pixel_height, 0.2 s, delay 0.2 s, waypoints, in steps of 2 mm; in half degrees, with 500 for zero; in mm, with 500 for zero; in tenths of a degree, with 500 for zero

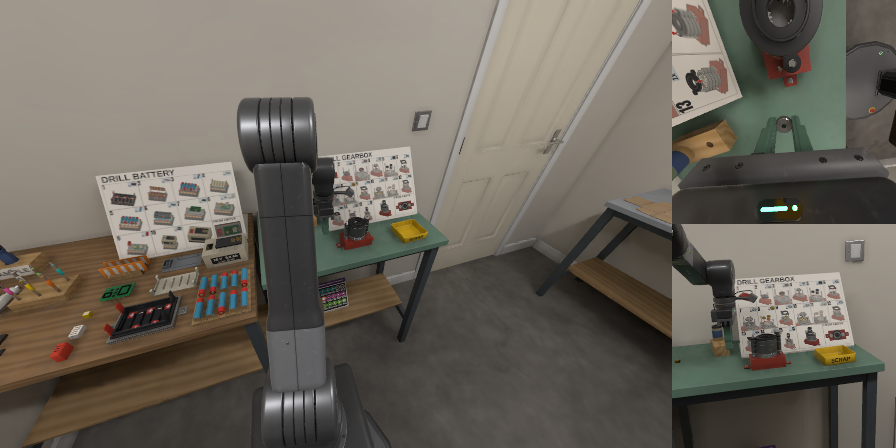R -40 498 647, 0 100 0, 19 0 -98, 21. Base. Camera 1427, 0 59 80, 100 0 0

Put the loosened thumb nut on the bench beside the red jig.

R323239438500532500479 B500500500
